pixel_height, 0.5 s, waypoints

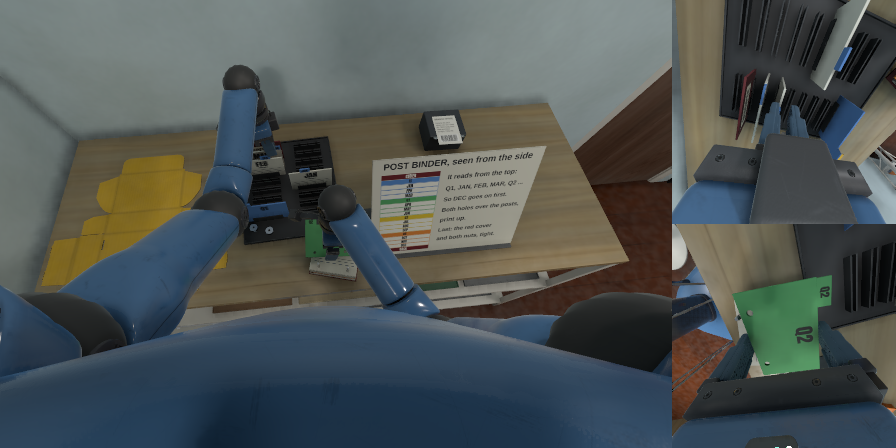R -16 756 292, -8 100 4, -6 -5 100, 89. L -188 712 553, 9 100 -2, 26 -5 -96, 15. Base. Head 0 66. Camera 855, 0 91 41, 100 0 0

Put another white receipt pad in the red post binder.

R329239097493526491490 L268141135503514510500 B500500500
